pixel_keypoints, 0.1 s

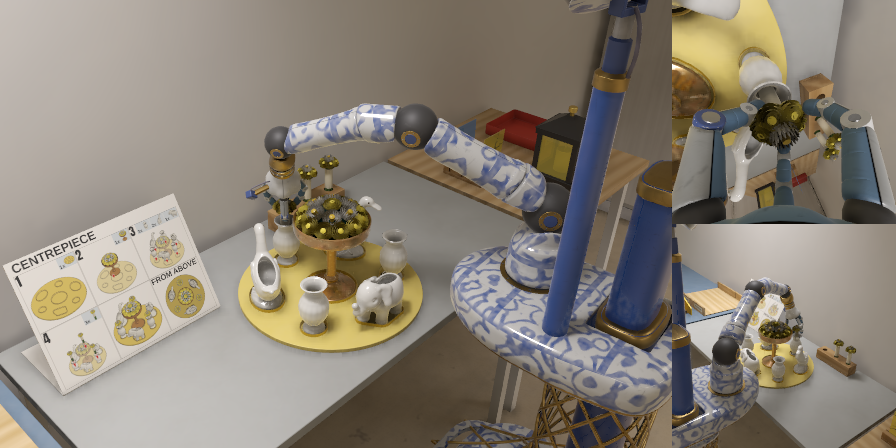R -132 -44 1853, -2 56 83, -6 -83 56, 49, tips 0 -32 146, 29 16 146, -28 16 146. Base. Camera 1130, 1 -85 -53

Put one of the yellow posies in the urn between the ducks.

R446430500449487501448459499t500500500m500500500 B500500500
